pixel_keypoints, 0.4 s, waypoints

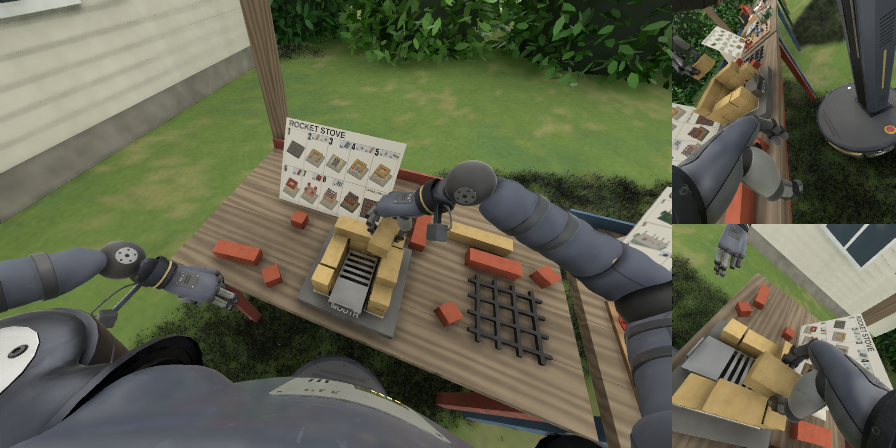R 121 23 543, 1 60 80, -88 -38 30, 42, tips 15 19 124, 23 75 125, 6 75 125, -10 43 56, -22 42 51. L -309 203 572, -1 60 80, -100 -6 4, 65, tips 15 -7 124, 24 -87 125, 6 -87 125, -10 -41 66, -21 -39 60. Base. Camera 1465, 0 -60 -80

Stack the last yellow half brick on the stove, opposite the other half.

R505465552513518551497509536t503537487i499480495m499480493r500500500l500500500 L355590500363615500395619500t500500500i500500500m500500500r500500500l500500500 B500500500
